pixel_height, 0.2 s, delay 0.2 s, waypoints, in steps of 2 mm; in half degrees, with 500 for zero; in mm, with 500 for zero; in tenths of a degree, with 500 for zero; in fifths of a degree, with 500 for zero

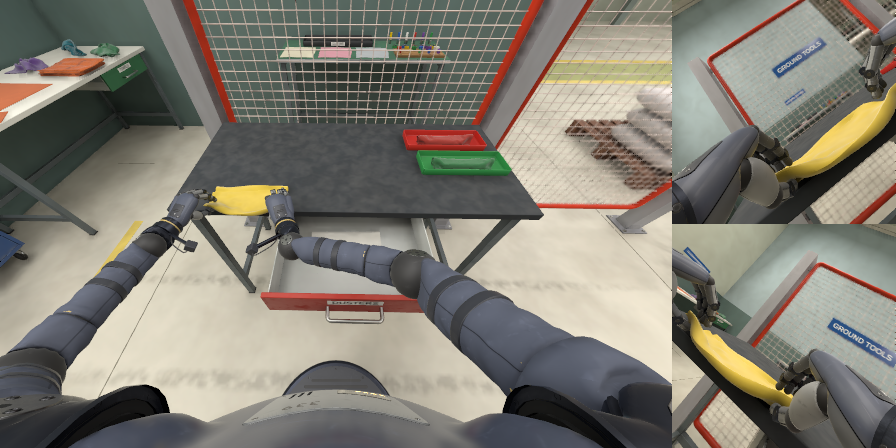R -208 552 512, -27 67 69, -25 -75 62, 19, tips 15 27 125, 21 60 126, 4 62 125, -13 63 122, -28 90 109. L -419 551 518, 19 66 72, -17 75 -64, 17, tips 15 -27 125, 21 -60 126, 4 -58 126, -13 -60 122, -28 -66 109. Base. Head 0 52. Camera 1431, 0 79 62, 100 0 0

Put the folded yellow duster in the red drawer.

R273206437500500500485t500507500i500490500m500492500r500492500l500500500 L211204438501500499483t500491500i500511500m500510500r500510499l500510500 B500500500 E498500
